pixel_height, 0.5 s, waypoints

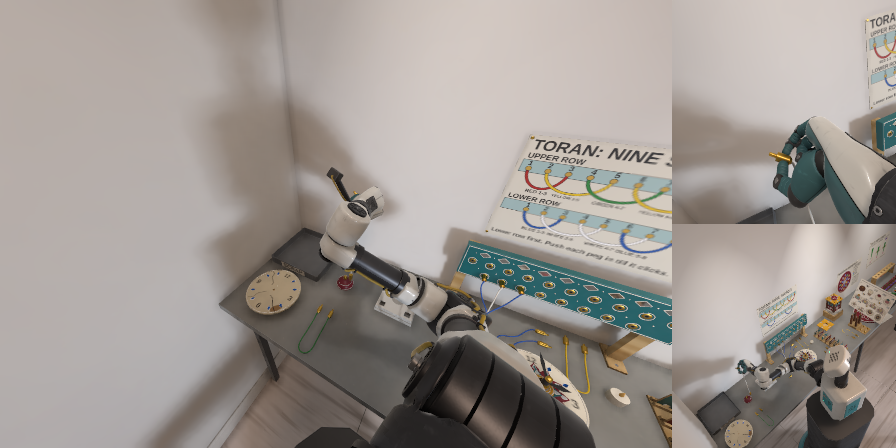R 65 324 587, -25 49 83, 89 -23 40, 2, tips 17 34 106, 18 57 108, 7 45 63, -10 42 56, -22 42 51. Base. Head -45 35. Camera 717, 0 58 82, 100 0 0

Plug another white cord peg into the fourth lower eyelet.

R322199409476462535498t501508496i501492496m500500499r500500500l500500500 B500500500
